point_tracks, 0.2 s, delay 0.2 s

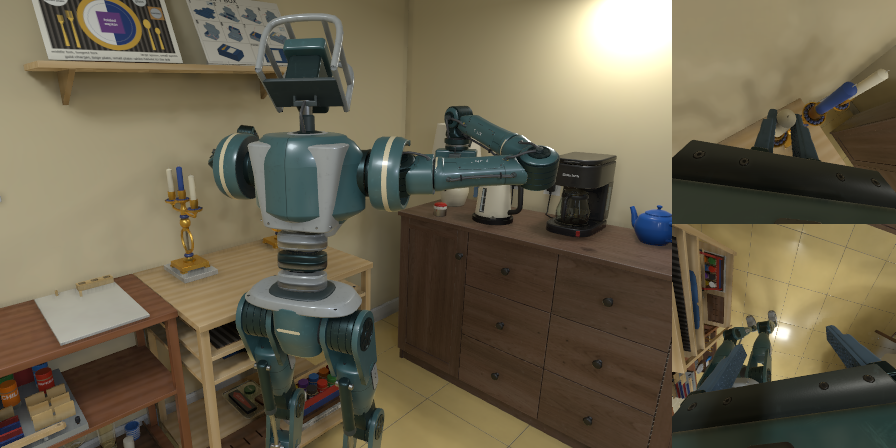R 341 -94 1306, 1 96 29, 94 9 -34, 110. L -354 -260 1980, 1 48 88, 100 -1 0, 20. Base. Camera 696, -2 -96 -28
0: (455.5, 148.6, 1.272)
1: (430.2, 188.9, 1.329)
2: (476.3, 191.8, 1.284)
10: (249.4, 146.4, 1.875)
11: (258.7, 163.7, 1.980)
12: (249.5, 163.7, 1.980)
base: (0.000, 0.000, 0.000)

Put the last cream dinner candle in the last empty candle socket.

0: (455.6, 148.7, 1.272)
1: (430.3, 189.0, 1.329)
2: (476.4, 191.9, 1.284)
10: (249.8, 148.9, 1.878)
11: (257.9, 166.0, 1.983)
12: (251.0, 166.1, 1.983)
